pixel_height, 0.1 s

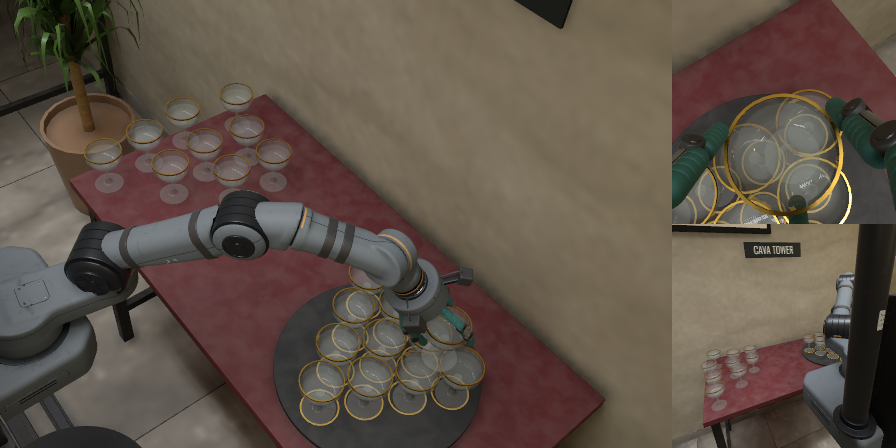R 303 1182 802, 50 86 15, 68 -28 -67, 92. Base. Camera 1416, 6 75 66, 100 -8 0

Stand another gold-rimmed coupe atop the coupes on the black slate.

R446326234500500500514 B500500500
